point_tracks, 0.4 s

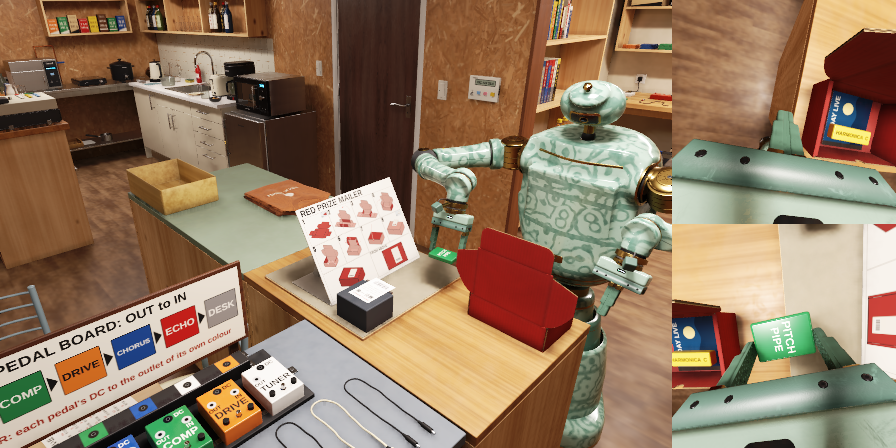R 333 81 1426, -16 97 19, -77 -25 59, 79. L 650 210 1145, -35 92 21, -65 -39 65, 0. Base. Camera 814, -2 -91 -42
0: (453.2, 211.4, 1.403)
1: (459.9, 254.5, 1.397)
2: (430.3, 245.3, 1.456)
10: (625.5, 265.1, 1.120)
11: (598.0, 307.2, 1.151)
12: (606.3, 311.4, 1.138)
base: (0.000, 0.000, 0.000)

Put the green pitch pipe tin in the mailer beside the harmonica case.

0: (484.7, 222.2, 1.356)
1: (488.7, 266.9, 1.350)
2: (460.6, 256.2, 1.413)
10: (625.5, 265.2, 1.120)
11: (598.0, 307.3, 1.151)
12: (606.4, 311.5, 1.138)
